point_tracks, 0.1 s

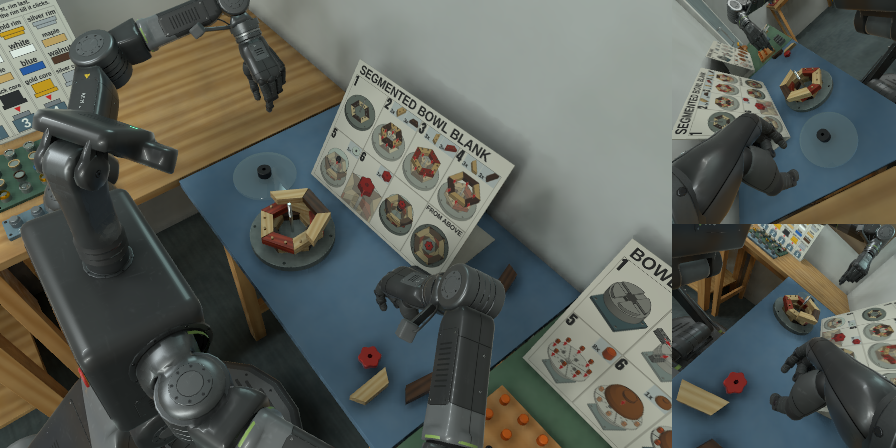R 102 163 917, -6 64 77, -62 -63 47, 21, tips 14 22 124, 15 72 125, 6 44 74, -10 41 66, -21 39 60. L -169 -285 1193, 0 61 79, -59 -64 49, 22, tips 15 -21 124, 15 -73 125, 6 -44 74, -10 -40 66, -21 -39 59. Base. Camera 931, -1 -61 -79
0: (403.0, 277.0, 0.824)
1: (400.1, 322.6, 0.907)
2: (384.7, 306.4, 0.926)
3: (0.014, 0.022, 0.124)
4: (0.015, 0.072, 0.125)
5: (0.006, 0.044, 0.074)
6: (-0.010, 0.041, 0.066)
7: (-0.021, 0.039, 0.060)
10: (255.7, 55.2, 1.098)
11: (257.5, 95.4, 1.203)
12: (266.8, 104.8, 1.183)
13: (0.015, -0.021, 0.124)
14: (0.015, -0.073, 0.125)
15: (0.006, -0.044, 0.074)
16: (-0.010, -0.040, 0.066)
17: (-0.021, -0.039, 0.059)
base: (0.000, 0.000, 0.000)

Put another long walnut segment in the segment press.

0: (418.5, 299.0, 0.808)
1: (412.5, 344.8, 0.889)
2: (398.0, 326.6, 0.909)
3: (0.015, 0.022, 0.124)
10: (255.8, 55.3, 1.098)
11: (257.6, 95.5, 1.204)
12: (266.8, 104.8, 1.183)
13: (0.015, -0.022, 0.125)
14: (0.015, -0.072, 0.125)
